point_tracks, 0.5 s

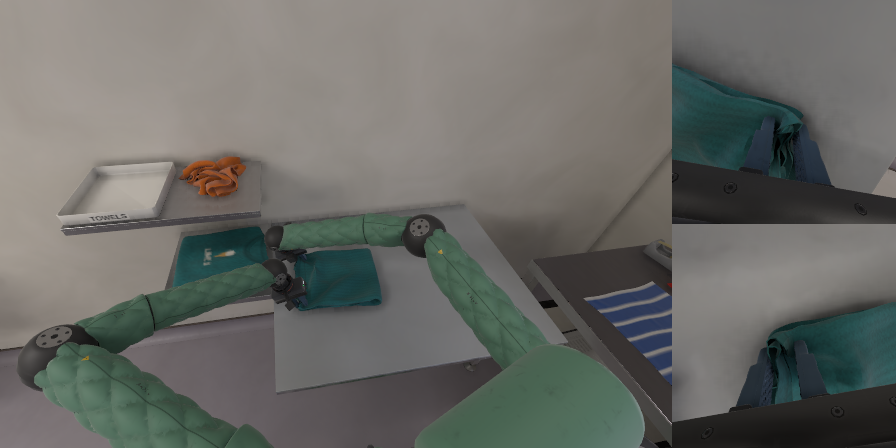R -144 139 1246, 29 43 86, 93 -33 -15, 23. L -124 281 1095, 34 63 70, -93 33 15, 21. Base. Camera 966, 2 -74 -67
0: (286.9, 246.6, 1.144)
1: (294.5, 259.0, 1.250)
2: (304.2, 255.7, 1.243)
10: (284.9, 285.8, 1.011)
11: (294.8, 304.0, 1.098)
12: (305.4, 300.6, 1.092)
base: (0.000, 0.000, 0.000)

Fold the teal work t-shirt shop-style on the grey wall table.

0: (284.6, 247.8, 1.147)
1: (296.6, 258.8, 1.251)
2: (303.9, 255.6, 1.244)
10: (282.3, 287.2, 1.015)
11: (297.3, 303.8, 1.100)
12: (305.5, 300.4, 1.092)
